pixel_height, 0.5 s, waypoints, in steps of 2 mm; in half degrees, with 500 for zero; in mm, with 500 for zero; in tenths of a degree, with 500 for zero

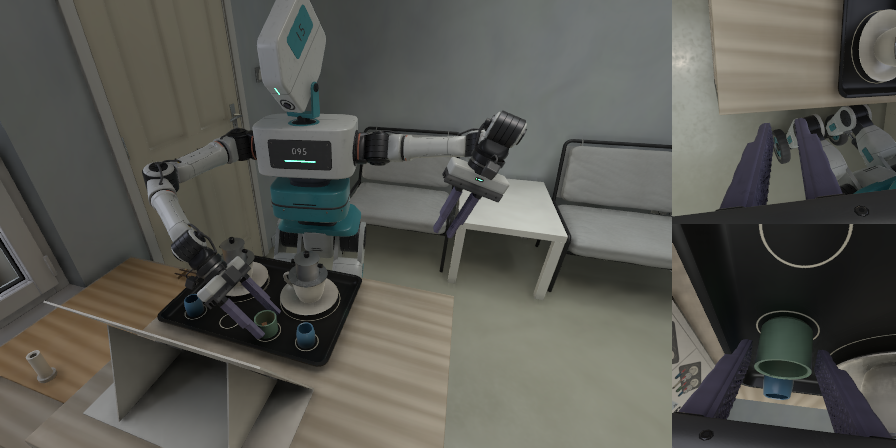R -185 620 595, 66 71 -25, 36 0 93, 66. L 253 433 705, -33 94 6, -93 -34 16, 24. Base. Camera 1438, -1 50 86, 100 3 0

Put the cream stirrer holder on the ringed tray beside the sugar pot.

R264310426 L443228502 B500500500
